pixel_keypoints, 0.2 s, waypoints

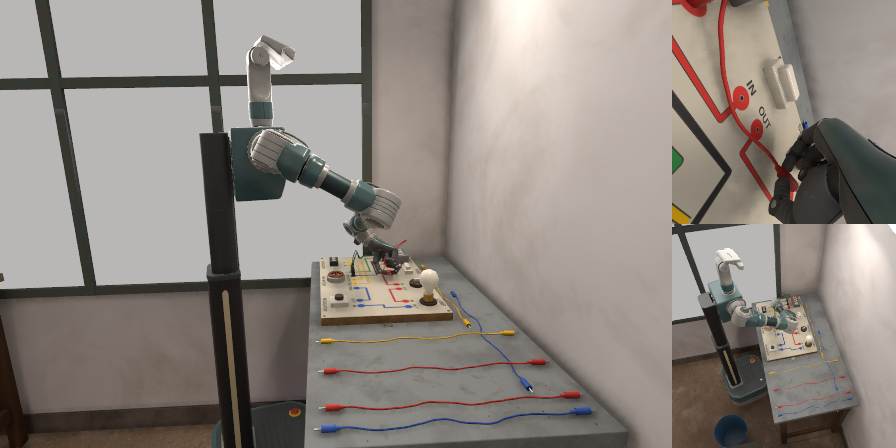R 188 183 1365, 7 91 -40, 99 -3 10, 0, tips 18 35 106, 18 57 108, 7 44 66, -10 40 58, -21 40 53. Base. Camera 1323, -2 -98 -22

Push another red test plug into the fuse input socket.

R552517486552567499558566499t500509496i502491495m500500497r500501498l500501498 B500500500
